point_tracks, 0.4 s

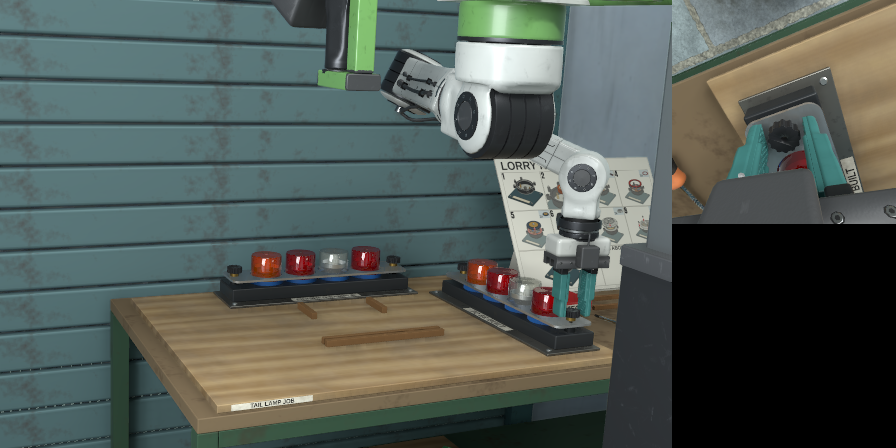R 393 140 1570, -4 98 19, -97 1 -24, 34. Base. Camera 511, 5 -98 -20
0: (577.4, 236.5, 1.547)
1: (585.5, 306.5, 1.576)
2: (556.1, 307.3, 1.564)
base: (0.000, 0.000, 0.000)

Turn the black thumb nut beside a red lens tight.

0: (577.9, 236.4, 1.546)
1: (573.9, 302.8, 1.594)
2: (567.9, 310.7, 1.546)
